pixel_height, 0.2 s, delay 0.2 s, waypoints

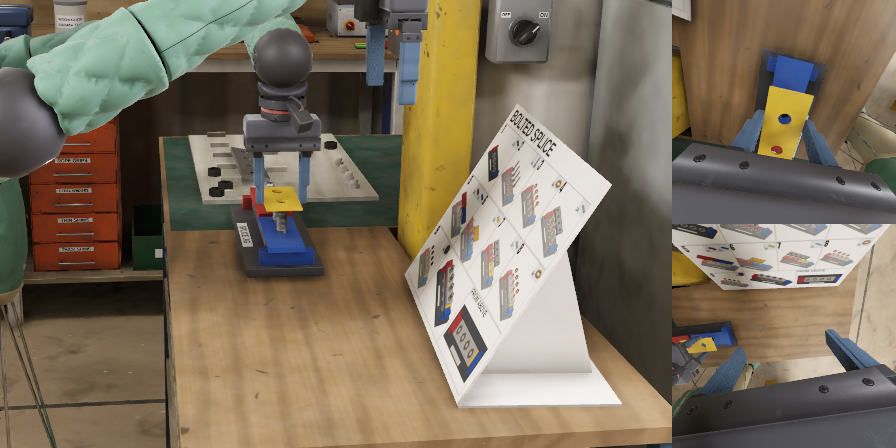R 73 249 1338, 0 100 0, 28 0 -96, 110. L -69 477 1629, 0 100 1, -99 0 -16, 54. Camera 581, 1 30 95, 100 -3 0

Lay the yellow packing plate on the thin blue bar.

R389084332500500500500 L280205087500500500490
